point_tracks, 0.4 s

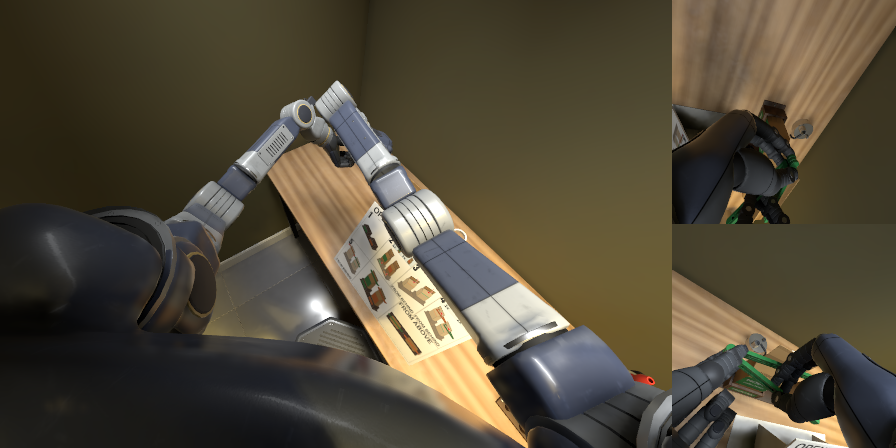R 109 -179 672, 4 57 82, 94 -30 17, 0, tips 14 38 124, 24 53 125, 7 52 125, -10 43 56, -22 42 51. L 84 -233 713, 98 0 19, 17 -45 -88, 9, tips 15 -37 125, 22 -62 127, 4 -59 128, -10 -40 66, -22 -39 59. Base. Head 17 61. Camera 1620, 0 -49 -87
0: (375.8, 126.2, 0.574)
1: (368.3, 164.2, 0.671)
2: (374.4, 162.5, 0.674)
3: (0.014, 0.038, 0.124)
4: (0.024, 0.053, 0.125)
5: (0.007, 0.052, 0.125)
6: (-0.010, 0.043, 0.056)
7: (-0.022, 0.042, 0.051)
10: (324.0, 147.2, 0.690)
11: (362.6, 146.4, 0.701)
12: (360.1, 153.0, 0.726)
13: (0.015, -0.037, 0.125)
14: (0.022, -0.062, 0.127)
15: (0.004, -0.059, 0.128)
16: (-0.010, -0.040, 0.066)
17: (-0.022, -0.039, 0.059)
base: (0.000, 0.000, 0.000)
head: (0.305, 1.056)

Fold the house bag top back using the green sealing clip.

0: (375.9, 126.2, 0.574)
1: (367.5, 164.4, 0.670)
2: (375.2, 162.2, 0.675)
3: (0.014, 0.034, 0.124)
4: (0.024, 0.057, 0.125)
5: (0.008, 0.055, 0.125)
6: (-0.010, 0.042, 0.056)
7: (-0.021, 0.041, 0.051)
10: (323.9, 147.2, 0.690)
11: (362.2, 147.4, 0.705)
12: (360.4, 152.1, 0.722)
13: (0.013, -0.044, 0.123)
14: (0.023, -0.057, 0.126)
15: (0.004, -0.053, 0.126)
17: (-0.021, -0.039, 0.059)
